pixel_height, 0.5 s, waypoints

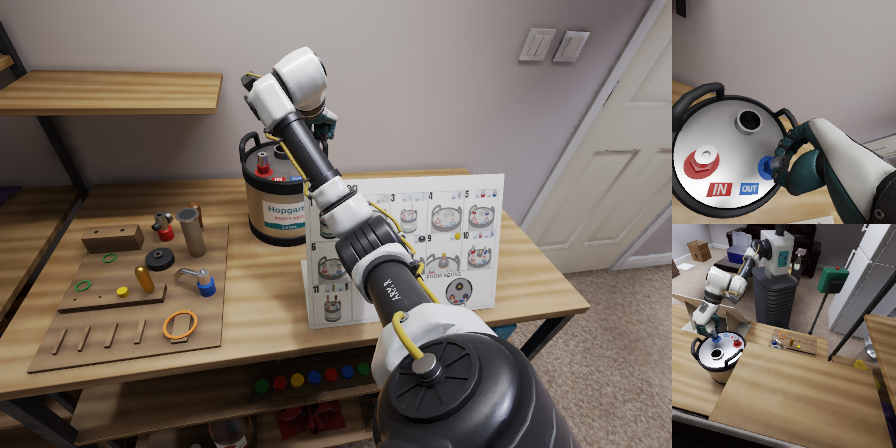R -35 370 670, 0 100 0, 22 0 98, 16, tips 16 31 125, 24 62 125, 6 62 125, -10 43 56, -22 41 51. Base. Head -56 38. Camera 609, 5 65 75, 100 -7 0

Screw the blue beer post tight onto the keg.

R309151241499384500508t499496500i500503500m500504500r500498505l501498504 B500500500
